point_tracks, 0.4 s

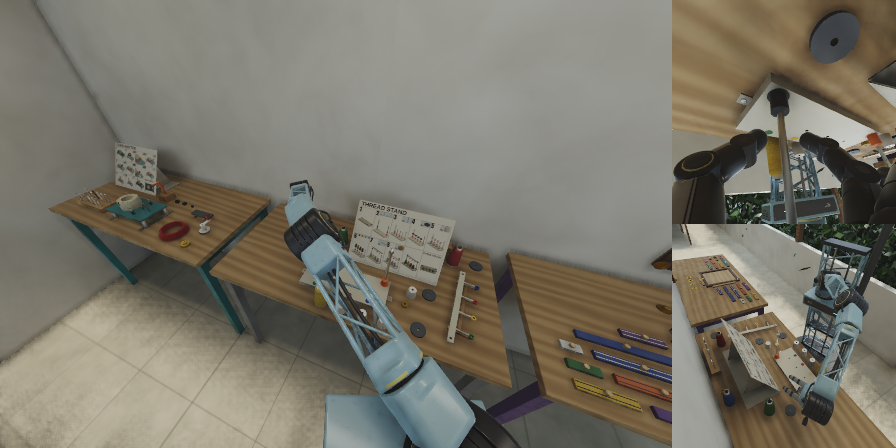R -96 118 1029, 22 97 10, 97 -23 7, 38, tips 0 -32 176, 30 124 157, 0 29 178, -30 123 159. Base. Camera 828, 0 -77 -64
0: (307.9, 223.3, 1.017)
1: (307.9, 250.1, 1.027)
2: (320.2, 247.1, 1.031)
3: (0.000, -0.032, 0.176)
4: (0.030, 0.124, 0.157)
5: (0.000, 0.029, 0.178)
6: (-0.030, 0.123, 0.159)
base: (0.000, 0.000, 0.000)

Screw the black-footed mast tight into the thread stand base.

0: (308.7, 231.8, 1.051)
1: (308.7, 257.7, 1.061)
2: (320.6, 254.7, 1.065)
3: (0.000, -0.032, 0.175)
5: (0.000, 0.030, 0.178)
6: (-0.030, 0.125, 0.157)
